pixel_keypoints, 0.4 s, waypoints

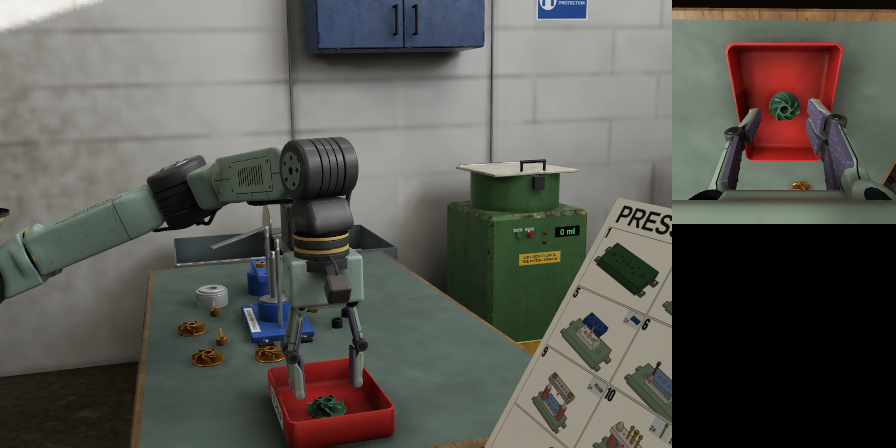R -11 179 803, 3 98 18, -97 8 -23, 59. Base. Camera 370, -3 -98 -18

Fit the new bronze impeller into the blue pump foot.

R461476532497615531431626531 B500500500
